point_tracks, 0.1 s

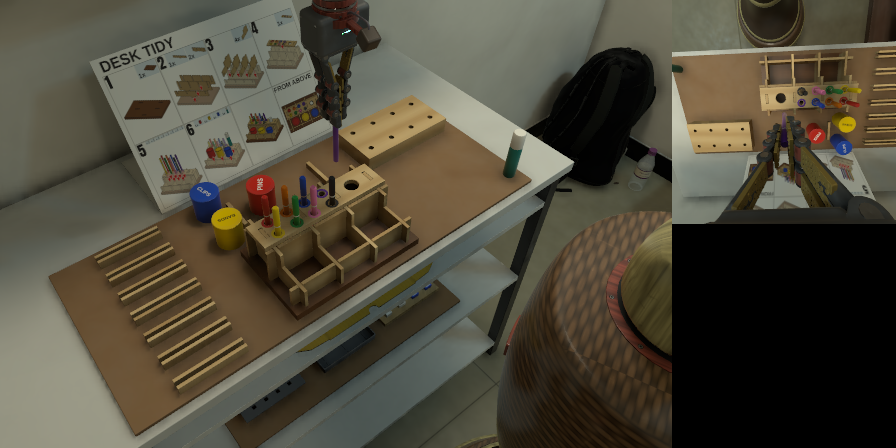R 0 -185 951, 1 67 74, -79 46 -40, 7. Base. Camera 1604, -1 -68 -74
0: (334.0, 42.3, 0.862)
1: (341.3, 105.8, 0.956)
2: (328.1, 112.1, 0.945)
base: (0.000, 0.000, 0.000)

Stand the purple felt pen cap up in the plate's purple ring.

0: (322.6, 54.2, 0.836)
1: (329.3, 119.5, 0.928)
2: (319.1, 124.4, 0.920)
